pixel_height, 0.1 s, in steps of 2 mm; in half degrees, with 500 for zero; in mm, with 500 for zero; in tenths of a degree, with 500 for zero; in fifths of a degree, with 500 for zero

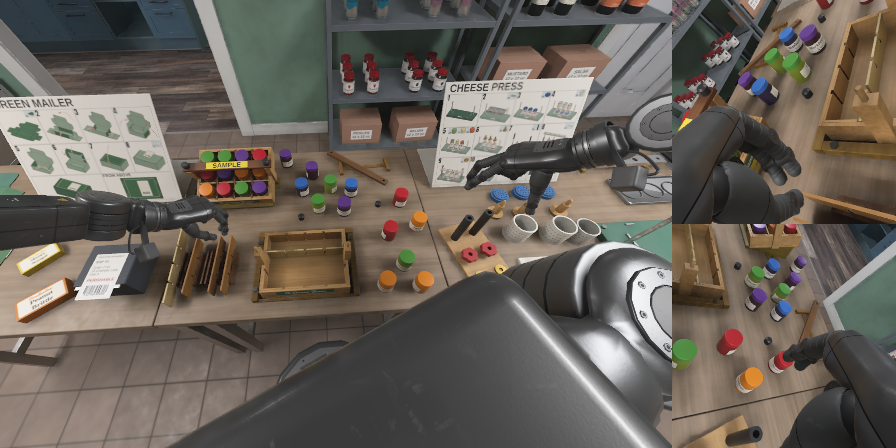R 327 387 328, 0 100 0, -81 0 59, 96, tips 15 -12 123, 23 106 124, 6 106 125, -10 40 67, -21 39 60. L -292 525 327, 9 99 9, -72 13 -68, 10, tips 15 -35 124, 24 -59 126, 6 -59 125, -10 -41 66, -22 -39 59. Base. Head -27 56. Camera 1459, 0 83 56, 100 0 0

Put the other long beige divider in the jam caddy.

R499195536t500500500i500500500m500500500r500500500l500500500 L195237467498524502499t500500500i500500500m500500500r500500500l500500500 B500500500
